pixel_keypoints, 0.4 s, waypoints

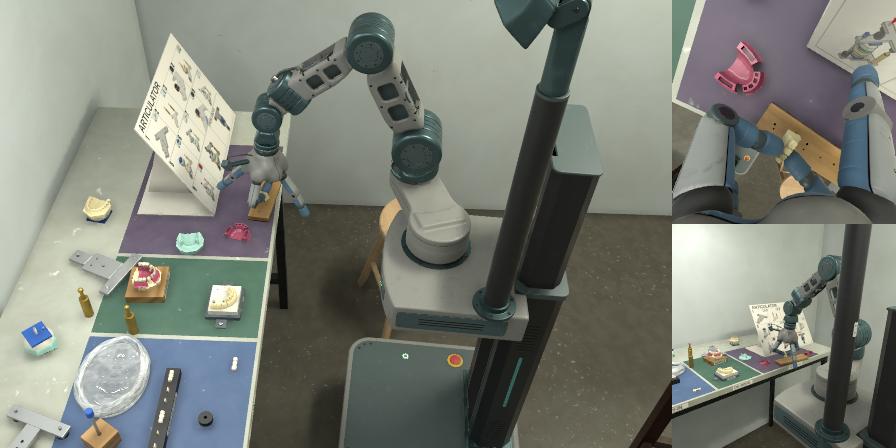R -182 -58 1745, -12 73 67, 32 -61 72, 8, tips 0 -14 127, 112 0 148, 0 13 128, -112 0 148. Base. Camera 1221, 2 -71 -70

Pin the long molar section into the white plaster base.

R426440444413497450416489447t500502500i500500500m500499498r500500500 B500500500
